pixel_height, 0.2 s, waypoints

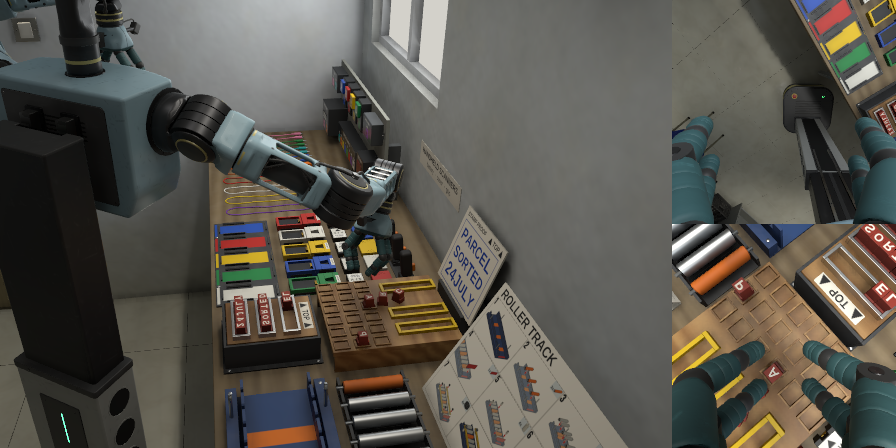R 78 798 1219, -23 89 -40, -87 -1 49, 30, tips 19 -23 131, 19 23 131, -19 23 131, -19 -23 131. L -510 446 1473, 0 100 0, 91 0 -42, 112, tips 19 66 131, 19 -66 131, -19 -66 131, -19 66 131. Base. Camera 911, 1 49 87, 100 -2 0

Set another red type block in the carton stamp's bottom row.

R393258127500528499500t500500500i500500500m500500499r500500500 L118081464 B500500500
